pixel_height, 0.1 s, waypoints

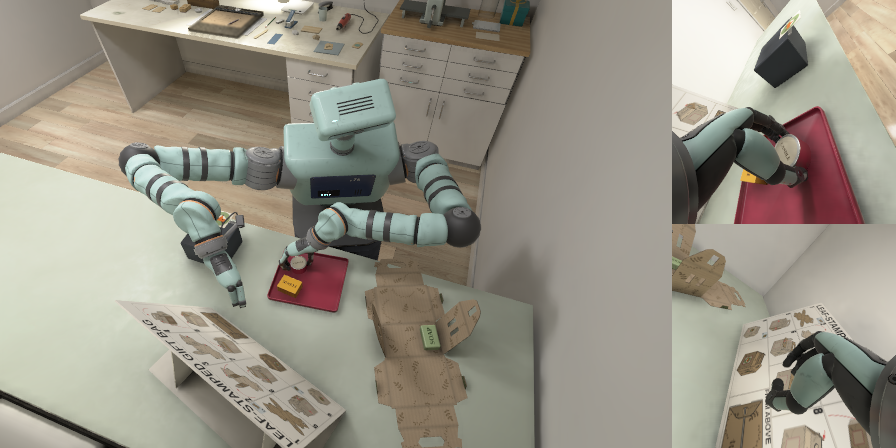R -191 704 387, 12 97 -21, 47 -25 -85, 11, tips 14 23 91, 14 56 91, 6 37 62. L -87 849 581, -3 100 -1, 98 3 20, 45, tips 13 -10 105, 18 -68 105, 3 -68 105. Base. Camera 872, 2 76 65, 100 -2 0

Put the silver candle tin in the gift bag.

R239299168500500500501t500500500i500500500m500500500 L297262023501499501490t500494500i500507500m500507500 B500500500
